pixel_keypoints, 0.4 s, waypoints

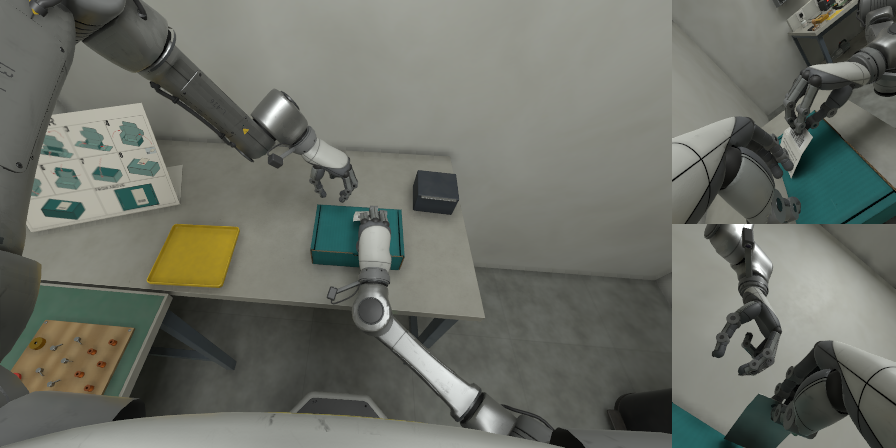R 78 -11 703, 8 -44 89, 5 -89 -45, 0, tips 18 44 134, 25 55 135, 6 59 135, -11 55 130. L -8 -75 721, 0 59 81, -100 -7 5, 31, tips 15 -27 134, 26 -74 135, 7 -75 135, -11 -43 71. Base. Head 3 53. Camera 709, 0 -59 -80

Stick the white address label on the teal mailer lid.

R531541516529513518530502520t496509497i498493497m500497498r500500500 L495398499t500500500i500501499m500500500r500500499 B500500500 E501500
